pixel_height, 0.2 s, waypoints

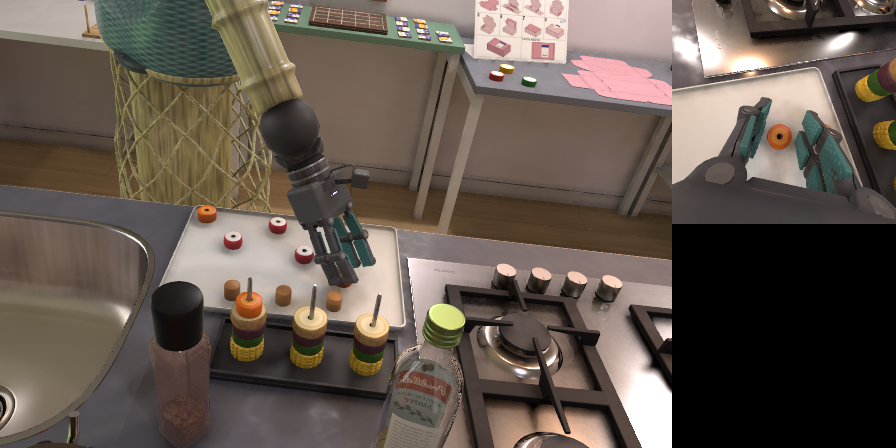R 83 549 694, 48 82 -30, -53 0 -85, 43. Base. Camera 592, 6 56 82, 99 -11 0

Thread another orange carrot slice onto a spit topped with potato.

R348267035500500500500 B500500500
